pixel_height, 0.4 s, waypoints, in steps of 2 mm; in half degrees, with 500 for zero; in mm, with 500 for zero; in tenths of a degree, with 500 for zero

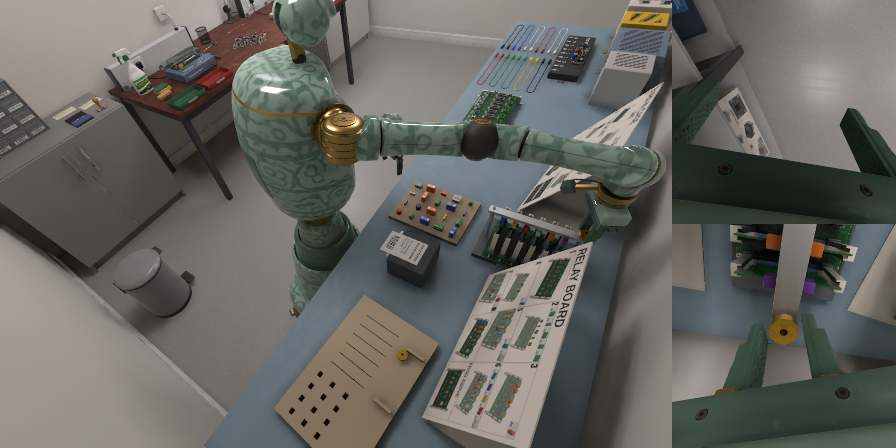R 503 721 492, 0 100 -1, 20 1 98, 32. L 96 991 1122, 0 100 0, -43 0 90, 110. Base. Camera 1697, -12 77 63, 99 15 0

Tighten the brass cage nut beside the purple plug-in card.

R586232488501397501500 L391163353 B500500500
